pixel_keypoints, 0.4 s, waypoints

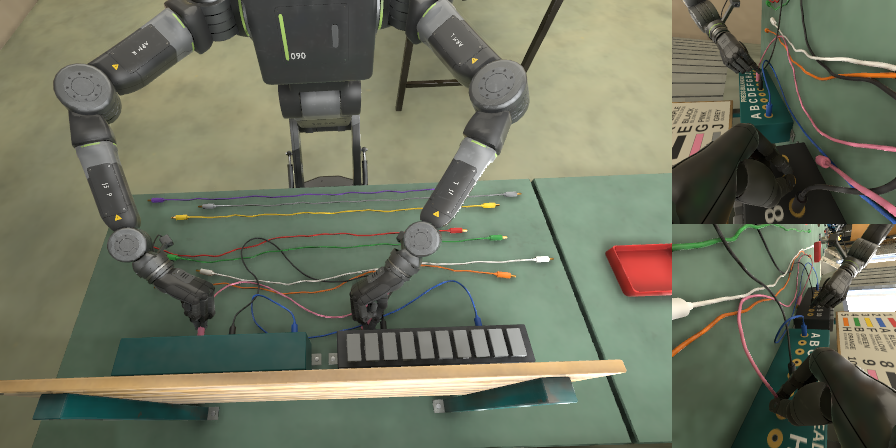R -294 219 749, 7 97 25, 100 -7 -1, 0, tips 19 38 126, 17 50 125, 6 44 68, -10 40 60, -21 40 54. L 70 217 734, 2 97 24, 100 -2 0, 0, tips 15 -41 123, 17 -52 126, 6 -44 68, -10 -42 60, -22 -41 55. Base. Camera 809, -3 -50 -87

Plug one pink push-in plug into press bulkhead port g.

R356569504359645501371645501t498521494i503486495m500500496r500501497l500501497 L532573500536651500527651500t500497499i500504499m500500500r500501499l501500499 B500500501
